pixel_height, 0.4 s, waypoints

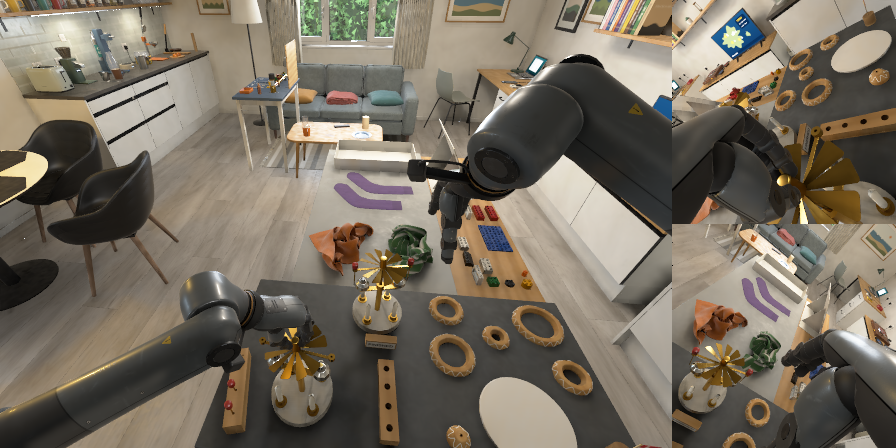R 175 307 378, 0 100 0, 17 0 98, 96, tips 17 -13 122, 29 106 123, 6 107 125, -18 107 121. L -82 554 328, 5 100 6, -88 7 -48, 7, tips 16 -34 123, 25 -58 124, 6 -58 125, -14 -43 56. Base. Camera 792, 0 62 79, 100 0 0

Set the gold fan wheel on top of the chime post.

L294339240500500500505t500504500i500498500m500498500r500500500 B500500500
